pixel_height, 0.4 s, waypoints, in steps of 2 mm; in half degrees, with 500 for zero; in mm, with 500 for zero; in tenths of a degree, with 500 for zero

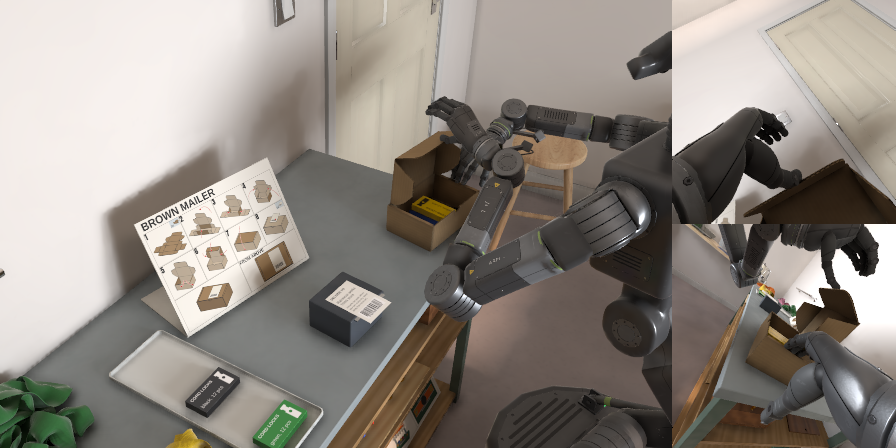R 364 992 1550, -34 88 -34, -61 -48 -63, 96, tips 15 -13 123, 22 106 124, 4 106 125, -12 107 121, -28 103 103. L 251 773 1470, -58 39 72, 25 92 -31, 56, tips 16 -8 124, 21 -79 125, 4 -79 126, -12 -80 122, -28 -82 109. Base. Camera 1831, 0 59 81, 100 0 0

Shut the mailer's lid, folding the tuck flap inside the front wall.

R472182417501500498491t500500500i499491502m500497501l500502499 L441131516488500490509t499508500i500500500m500500500r500500500l500500500 B500500500
